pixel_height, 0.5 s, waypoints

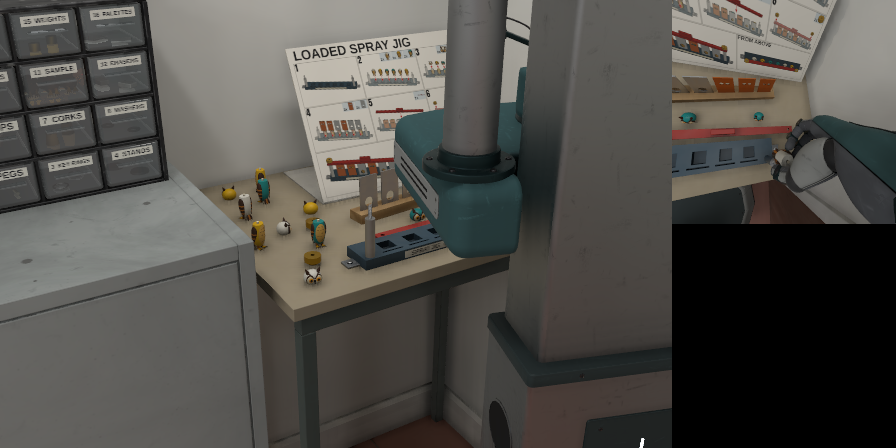R 325 399 1197, -15 85 -50, 22 52 82, 15, tips 16 42 122, 23 71 99, 5 72 105. Base. Camera 551, -1 42 91, 100 2 0

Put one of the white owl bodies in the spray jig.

R498149141506563508485t501507497i500498500m500500500 B500500500
